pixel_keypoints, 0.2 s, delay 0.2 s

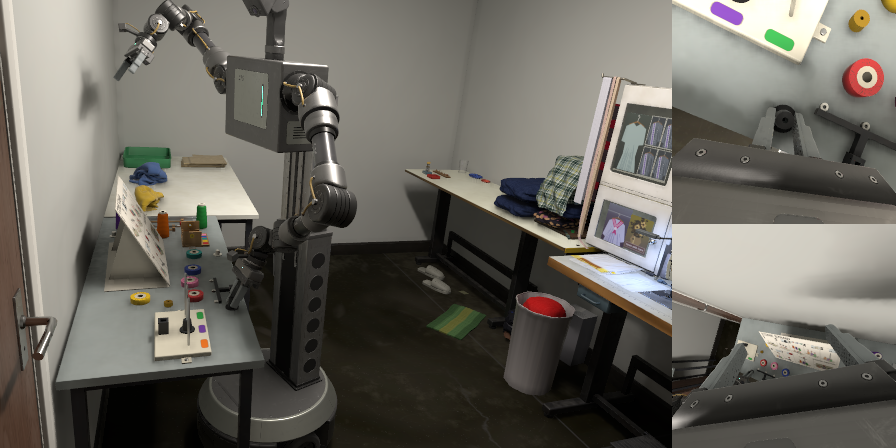R -698 -500 1702, -37 86 -36, -70 0 71, 110. L -307 230 1532, -47 88 5, -50 -31 81, 24. Base. Camera 750, 9 -95 -31

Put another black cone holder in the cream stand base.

R308234500 L406540459384591455388598460 B500500500
